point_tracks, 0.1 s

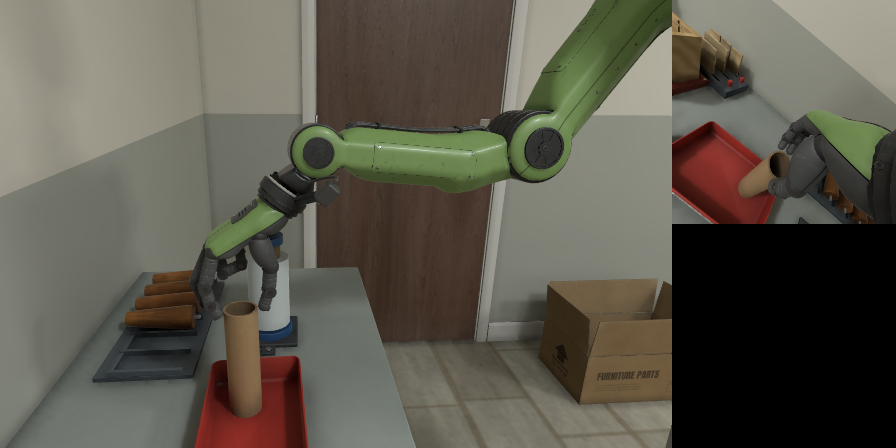R -126 104 604, -1 95 30, -97 6 -23, 46, tips 15 16 125, 24 76 125, 7 77 125, -10 43 57. Camera 1251, 1 -95 -30
0: (233.3, 214.5, 0.568)
1: (264.0, 300.1, 0.611)
2: (212.5, 305.4, 0.596)
3: (0.015, 0.016, 0.125)
4: (0.024, 0.076, 0.125)
5: (0.007, 0.077, 0.125)
6: (-0.010, 0.043, 0.057)

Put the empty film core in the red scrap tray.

0: (240.4, 179.3, 0.560)
1: (281.5, 267.6, 0.607)
2: (207.8, 273.9, 0.586)
3: (0.015, 0.002, 0.125)
4: (0.024, 0.091, 0.125)
5: (0.007, 0.092, 0.125)
6: (-0.010, 0.041, 0.062)
